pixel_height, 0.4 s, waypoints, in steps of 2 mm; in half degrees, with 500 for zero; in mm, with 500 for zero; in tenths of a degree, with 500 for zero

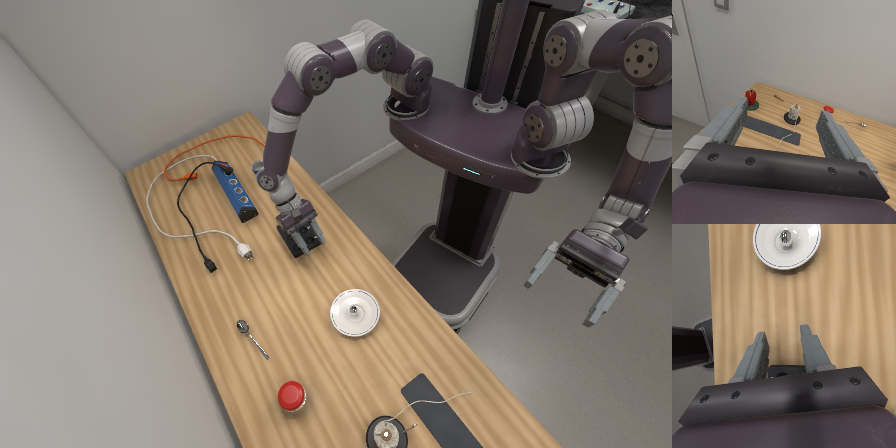R -166 832 542, 35 84 -42, -78 1 -63, 44. L 312 623 261, -69 16 -71, -72 -5 69, 94. Base. Camera 1719, -10 80 59, 99 12 0

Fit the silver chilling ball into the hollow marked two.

R341292441496479497500 L560298548500500500500 B500500500
